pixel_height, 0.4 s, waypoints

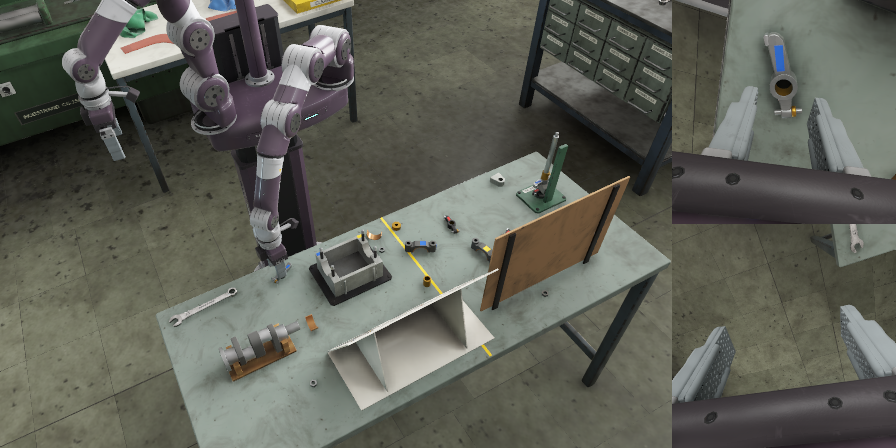R -627 862 1119, 0 100 0, 33 0 -94, 94. L -274 1316 1048, 1 100 1, 54 0 -84, 46. Base. Camera 1364, -5 73 68, 100 7 0

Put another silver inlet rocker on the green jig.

R116142502 L278272019500501500500 B500500500
